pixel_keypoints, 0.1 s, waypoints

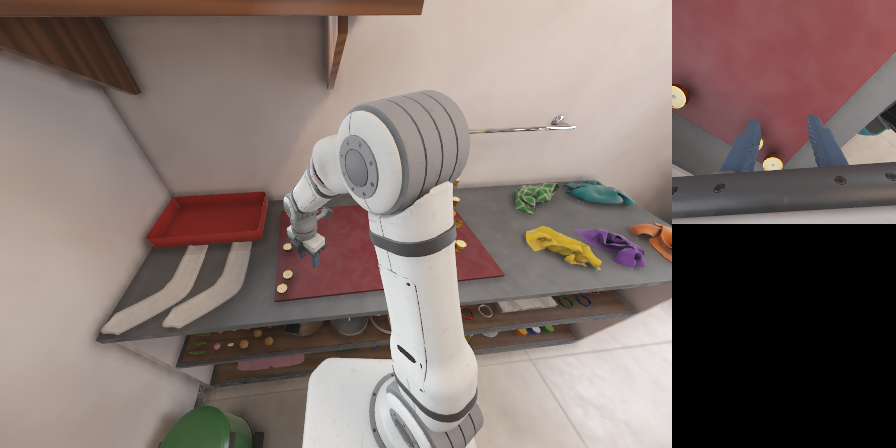R -86 110 714, 0 71 70, 76 45 -46, 46. Base. Camera 691, 0 -71 -70

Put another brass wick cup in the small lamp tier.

R452523523451551520465568519 B501500500
